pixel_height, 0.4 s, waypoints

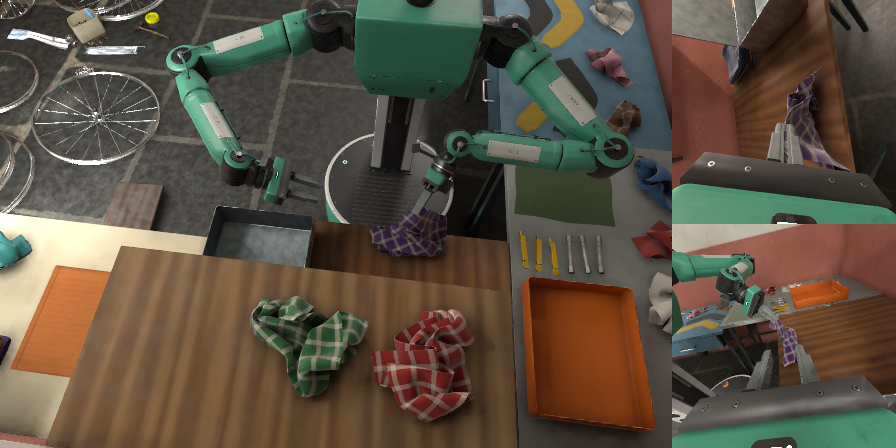R -64 1025 635, 93 34 -13, -15 1 -99, 34. L 213 1121 636, -47 64 -60, 37 77 53, 2. Base. Camera 1277, -1 88 47, 100 1 0

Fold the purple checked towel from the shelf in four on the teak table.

R314191253 L418200225527491504501 B500500500
